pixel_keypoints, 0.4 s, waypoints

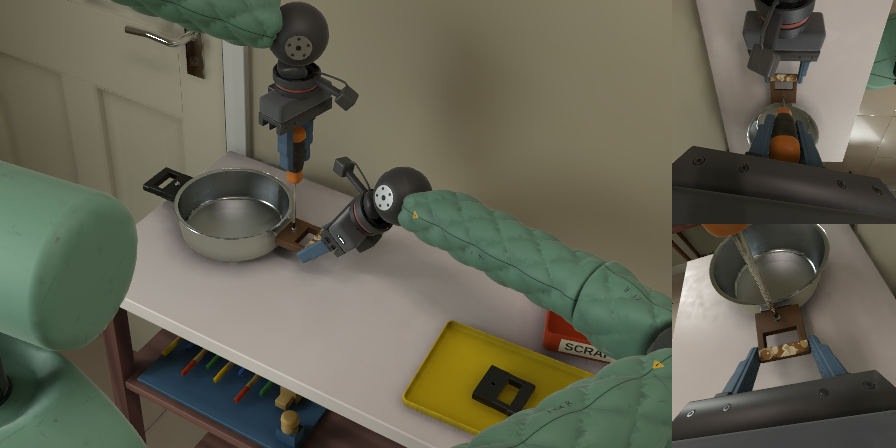R -30 30 1443, -62 34 71, 50 -52 69, 66. L -64 -105 1362, -5 77 63, -67 44 -60, 28. Base. Camera 972, 4 -78 -62

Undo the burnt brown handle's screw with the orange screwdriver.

R527489500463553494497500505 L453271491447378497457371485 B501500500
